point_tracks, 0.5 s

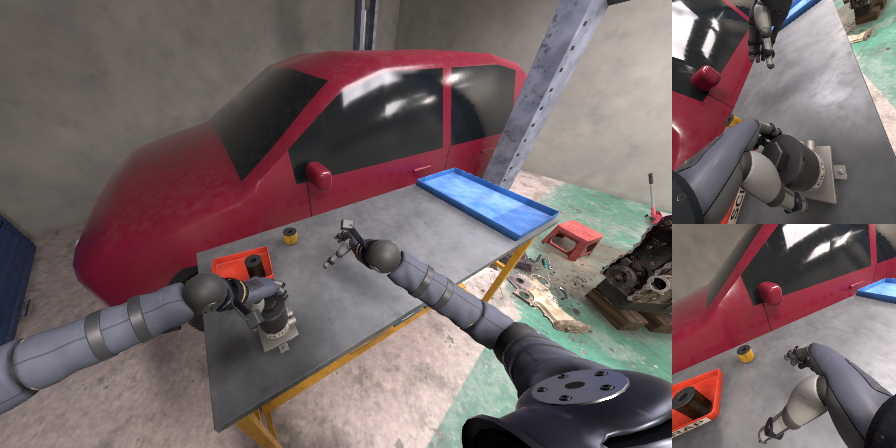R -8 81 679, -68 42 60, 29 -59 75, 96, tips 15 -12 123, 22 106 124, 4 106 125, -12 107 122, -28 104 102. L -175 232 597, -1 79 61, -52 52 -68, 91, tips 15 7 124, 21 -100 125, 4 -100 125, -13 -100 122, -28 -100 105. Base. Camera 656, 0 -79 -62
0: (362.0, 234.0, 0.608)
1: (326.1, 263.5, 0.636)
2: (337.6, 237.3, 0.723)
3: (0.015, -0.012, 0.123)
4: (0.022, 0.106, 0.124)
5: (0.004, 0.106, 0.125)
6: (-0.012, 0.107, 0.122)
7: (-0.028, 0.104, 0.102)
10: (260.4, 281.6, 0.524)
11: (253.2, 327.5, 0.559)
12: (283.5, 294.9, 0.635)
13: (0.015, 0.007, 0.124)
14: (0.021, -0.100, 0.125)
15: (0.004, -0.100, 0.125)
16: (-0.013, -0.100, 0.122)
17: (-0.028, -0.100, 0.105)
base: (0.000, 0.000, 0.000)

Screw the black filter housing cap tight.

0: (362.1, 234.0, 0.608)
1: (326.2, 263.5, 0.636)
2: (337.7, 237.3, 0.723)
3: (0.015, -0.013, 0.123)
4: (0.021, 0.106, 0.124)
6: (-0.012, 0.106, 0.122)
7: (-0.028, 0.105, 0.102)
10: (261.4, 280.7, 0.526)
11: (274.3, 327.9, 0.559)
12: (266.7, 292.7, 0.640)
17: (-0.028, -0.099, 0.105)
